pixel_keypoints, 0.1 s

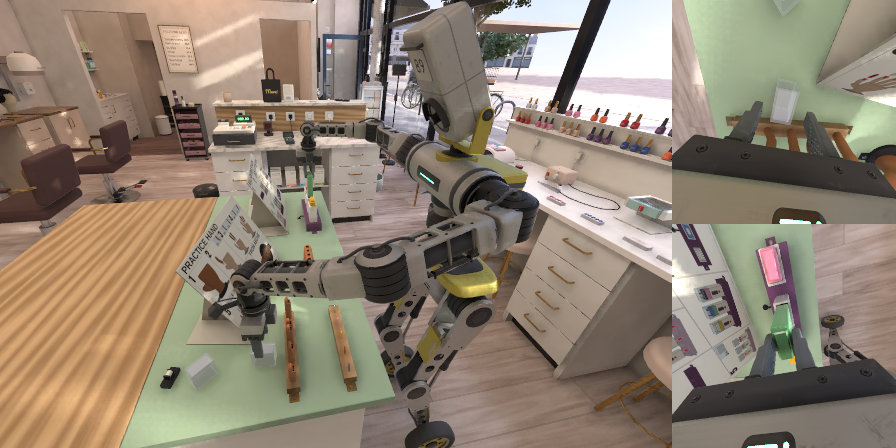R -125 -230 1310, -2 86 51, 98 -8 18, 23. L -188 293 703, -2 86 51, -5 -51 86, 58. Base. Camera 696, 2 -86 -51

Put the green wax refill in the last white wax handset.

R472389503471428504475427501 L419622500427653500422694500 B500500500
